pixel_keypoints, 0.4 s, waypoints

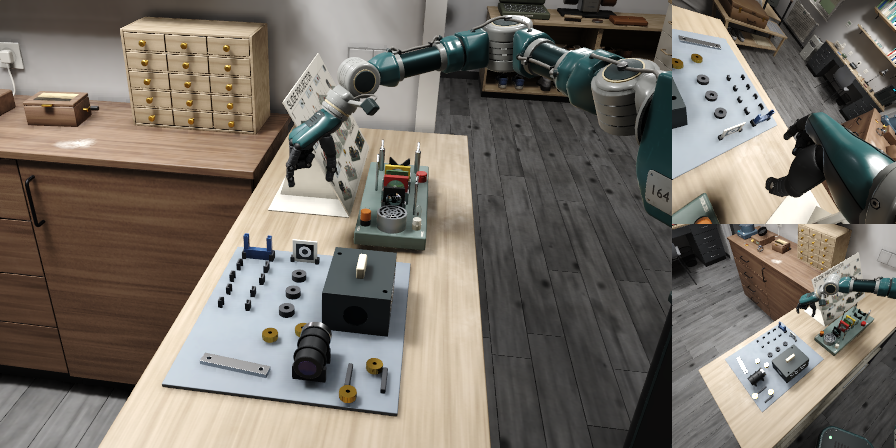R -52 -93 1286, -2 88 48, -93 16 -34, 44, tips 15 7 125, 15 87 126, 6 44 74, -10 40 67, -22 39 60. Base. Camera 695, 2 -87 -49

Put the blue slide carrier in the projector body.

R422393453442480445407476466t500500500i500500500m500500500r500500500l500500500 B500500500
